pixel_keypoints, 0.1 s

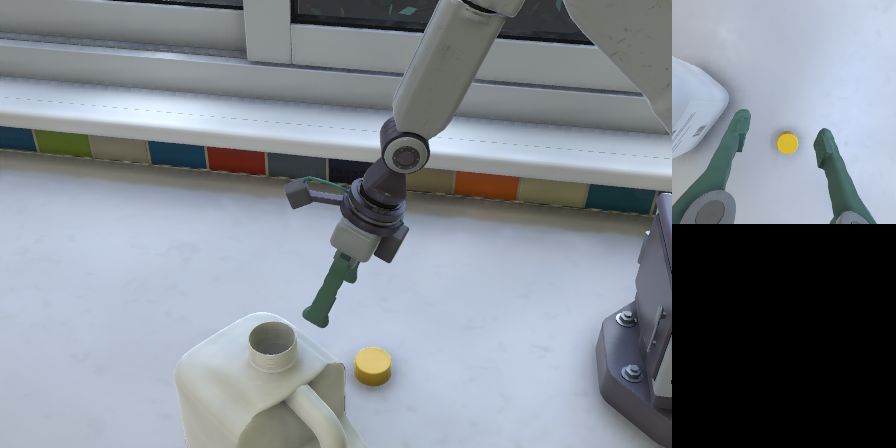R -4 78 947, -34 74 59, 36 -47 80, 80. Camera 778, 0 -79 -61

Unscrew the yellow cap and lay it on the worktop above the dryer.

R530462486461602480493540485
